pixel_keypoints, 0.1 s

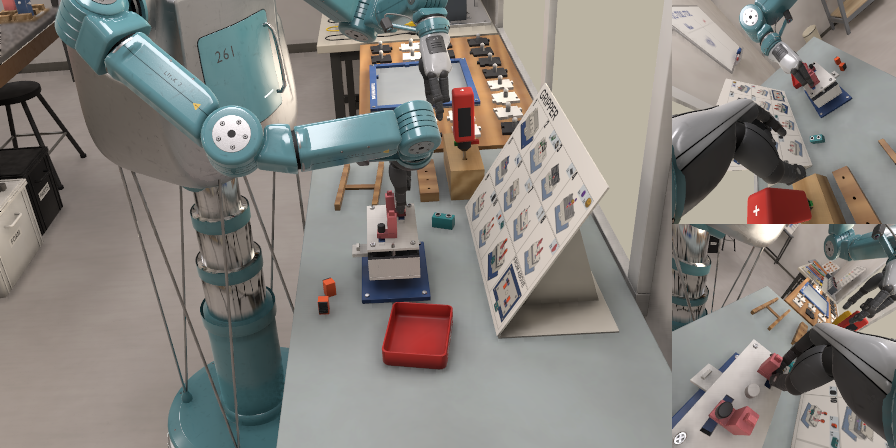R 116 -39 1362, 2 84 54, 3 -54 84, 2, tips 16 34 125, 16 59 126, 6 44 71. L 196 -232 1499, 9 86 51, -14 -50 86, 37, tips 15 -11 124, 15 -82 126, 6 -44 75. Base. Camera 1599, -9 -86 -51

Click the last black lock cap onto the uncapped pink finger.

R564377500563470502563462498t500507498i501493498m500500498 L596236500594315502601333498t500500500i500500500m500500500 B500500500
